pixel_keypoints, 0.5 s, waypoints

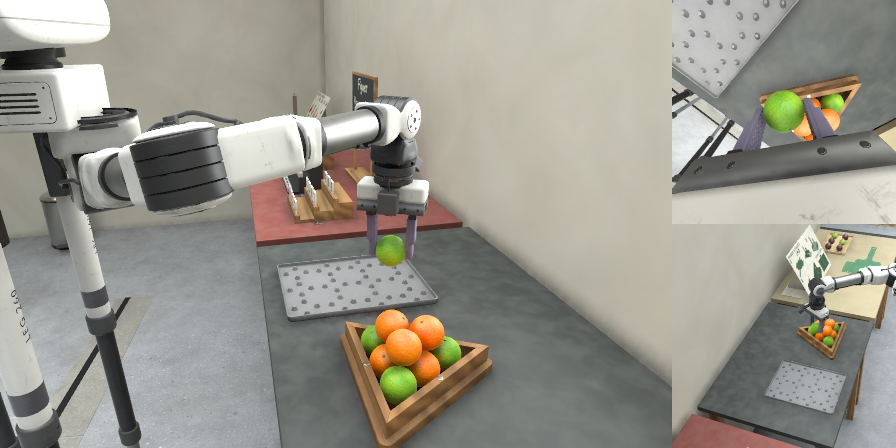R 95 43 818, 2 93 37, 95 10 -29, 53. Base. Camera 1325, -2 -93 -37

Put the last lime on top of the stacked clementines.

R574469360548576368592585367
